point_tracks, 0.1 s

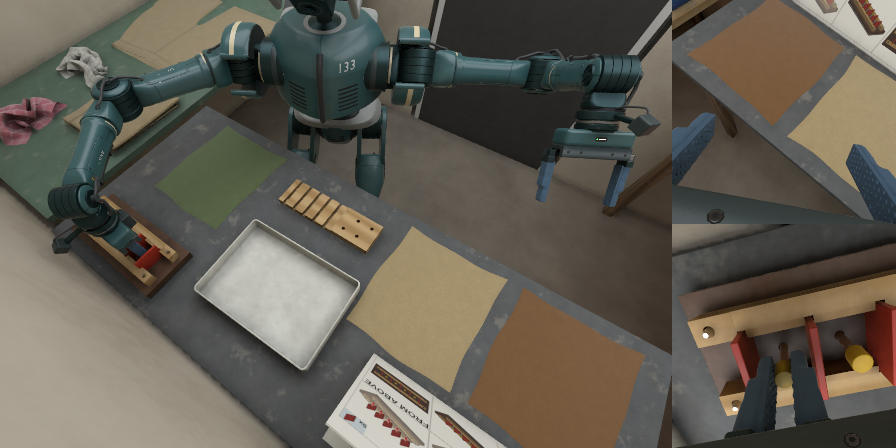R -484 60 798, 4 49 87, -82 -49 31, 13. L 448 -50 613, -5 95 32, -99 -8 9, 110. Base. Camera 1576, -4 -49 -87
0: (103.9, 223.5, 0.694)
1: (140.3, 251.2, 0.793)
2: (131.7, 244.1, 0.803)
10: (593.7, 129.5, 0.575)
11: (538.0, 193.6, 0.620)
12: (611.9, 198.7, 0.607)
base: (0.000, 0.000, 0.000)

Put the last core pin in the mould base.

0: (103.9, 223.5, 0.694)
1: (142.3, 252.8, 0.791)
2: (129.8, 242.6, 0.806)
10: (593.7, 129.5, 0.575)
11: (538.0, 193.6, 0.619)
12: (611.9, 198.8, 0.607)
